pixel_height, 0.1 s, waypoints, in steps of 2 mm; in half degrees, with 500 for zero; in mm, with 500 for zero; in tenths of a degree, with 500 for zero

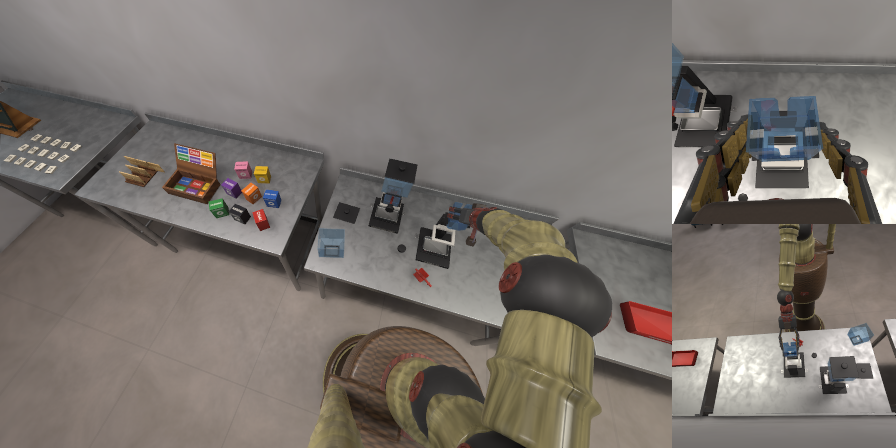R 494 826 506, 19 79 58, 97 -5 -26, 73. Base. Camera 1929, 0 87 49, 100 0 0

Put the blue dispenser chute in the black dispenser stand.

R457219529498499499494 B500501500
